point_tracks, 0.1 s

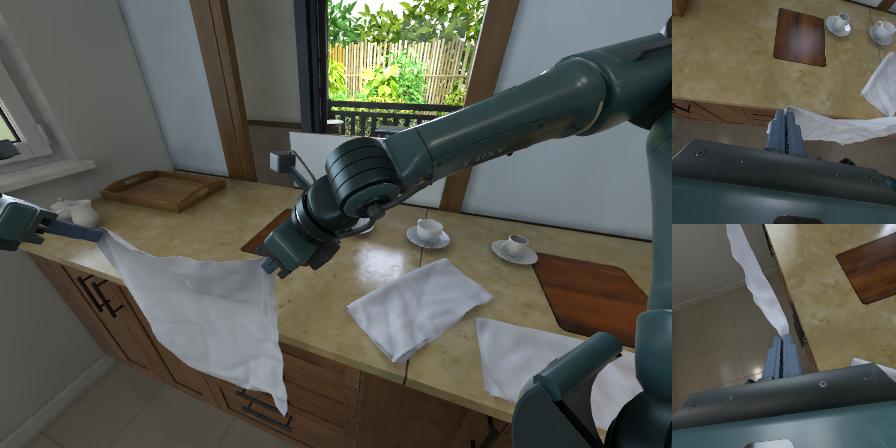R -96 59 385, -58 49 65, 46 -46 76, 2. L -428 18 447, 30 30 90, 90 21 -38, 2. Head -25 31. Camera 532, 0 -86 -52
0: (313.5, 222.5, 0.308)
1: (266.5, 266.3, 0.377)
2: (275.8, 258.0, 0.394)
10: (-17.2, 209.2, 0.338)
11: (92.6, 234.9, 0.442)
12: (85.9, 232.0, 0.451)
head: (-0.436, 0.542)

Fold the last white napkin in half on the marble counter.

0: (316.6, 210.1, 0.337)
1: (273.0, 252.4, 0.407)
2: (280.9, 245.8, 0.422)
10: (0.5, 205.1, 0.354)
11: (102.2, 228.4, 0.461)
12: (95.4, 226.2, 0.468)
